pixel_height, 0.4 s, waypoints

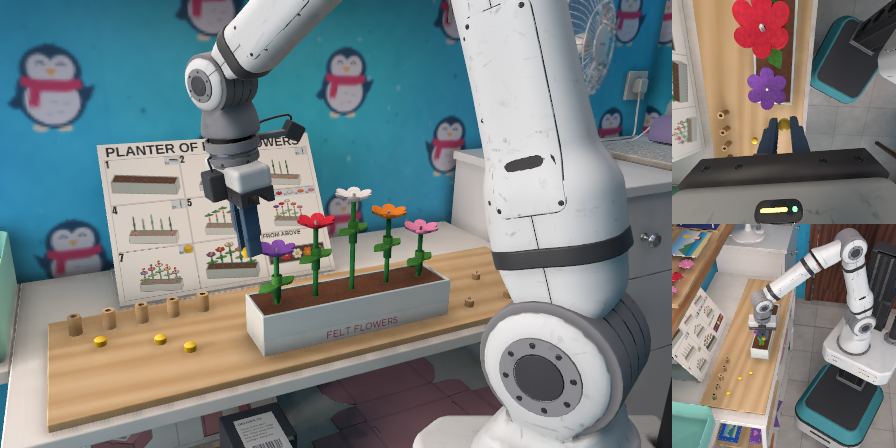R -116 269 727, 11 99 8, 54 1 -84, 16. Base. Camera 454, 0 31 95, 100 -1 0

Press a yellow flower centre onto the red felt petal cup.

R299200235499511500484 B500500500
